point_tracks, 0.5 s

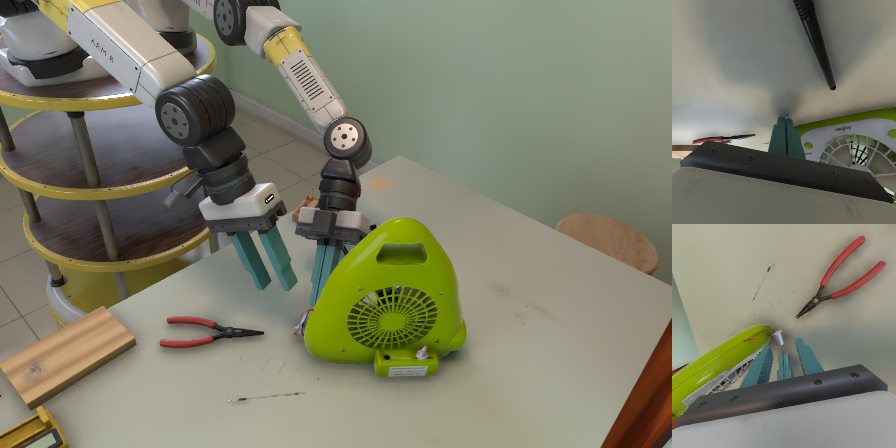R -90 81 736, 33 86 39, -82 5 57, 40. L -26 120 802, -18 97 -16, 90 10 -43, 1. Camera 603, 6 -79 -60
0: (240.6, 207.1, 0.688)
1: (289.5, 278.7, 0.718)
2: (258.8, 278.2, 0.753)
10: (332.3, 225.1, 0.821)
11: (324.3, 299.2, 0.798)
12: (312.9, 297.1, 0.807)

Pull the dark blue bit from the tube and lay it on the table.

0: (239.9, 208.1, 0.686)
1: (289.8, 278.7, 0.719)
2: (258.4, 278.9, 0.752)
10: (325.5, 215.1, 0.815)
11: (317.2, 289.4, 0.792)
12: (306.1, 287.5, 0.801)
